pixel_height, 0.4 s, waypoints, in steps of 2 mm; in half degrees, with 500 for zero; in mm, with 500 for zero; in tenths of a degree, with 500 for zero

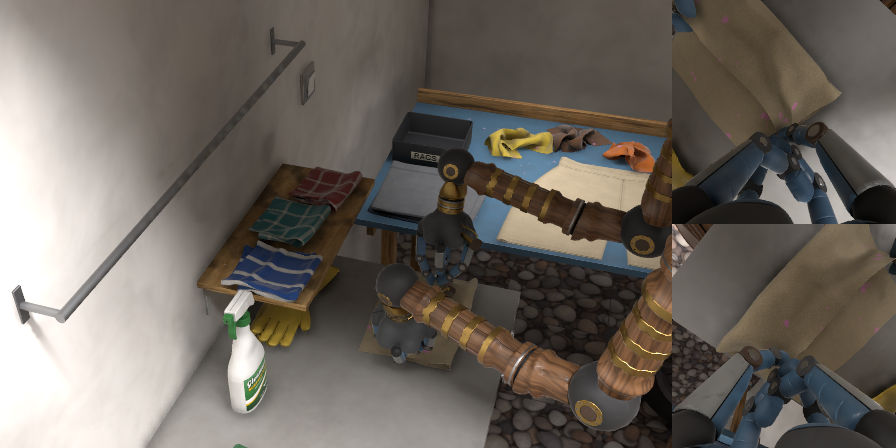R 225 1248 1486, -9 98 -19, -95 -2 32, 0, tips 0 -2 173, -26 0 109, 0 14 180, 16 0 140. L 136 1263 1278, 12 93 35, 95 0 -32, 1, tips 0 1 173, -27 0 110, 0 -19 180, 15 0 140. Base. Camera 2206, -1 59 81, 100 1 0

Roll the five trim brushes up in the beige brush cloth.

R439278479t500501499i501500504m500490494r507500490 L406347471500500500508t500500499i500500504m500491500r506500490 B500500500
